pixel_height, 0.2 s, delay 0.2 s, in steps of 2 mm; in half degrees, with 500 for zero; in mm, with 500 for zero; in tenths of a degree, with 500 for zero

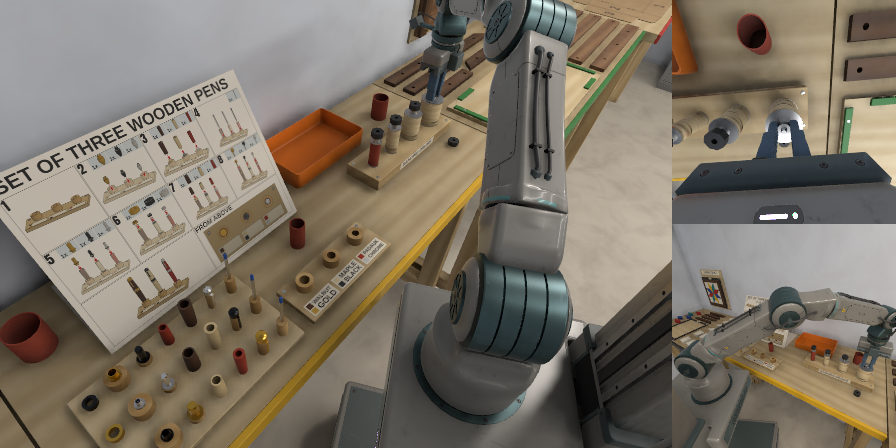R 268 526 942, 0 100 0, 63 -1 77, 17. Base. Camera 1495, 4 73 68, 100 -5 0

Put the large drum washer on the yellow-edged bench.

R434086493500500500483 B500500500
